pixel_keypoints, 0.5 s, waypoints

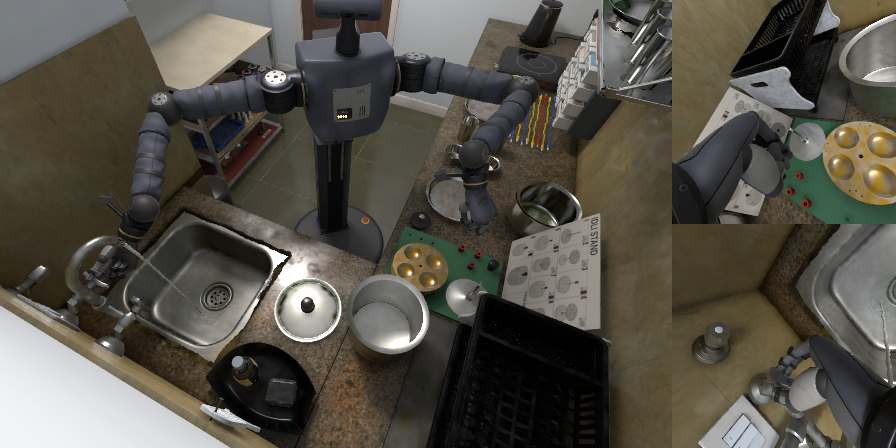R -623 143 855, -41 73 -54, -28 46 84, 20, tips 13 28 124, 23 61 125, 7 64 126, -10 43 56, -22 42 51. L 373 19 959, -1 59 81, -34 -76 55, 0, tips 21 -44 80, 17 -47 124, 6 -44 75, -10 -40 66, -22 -39 60. Base. Camera 1028, 1 -59 -81

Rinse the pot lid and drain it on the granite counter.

R292528500252574479263590519t501481500i500524500m499520499r500497508l501498507 L643468500t500500500i500499501m500500499r500500500l500500500 B500500500
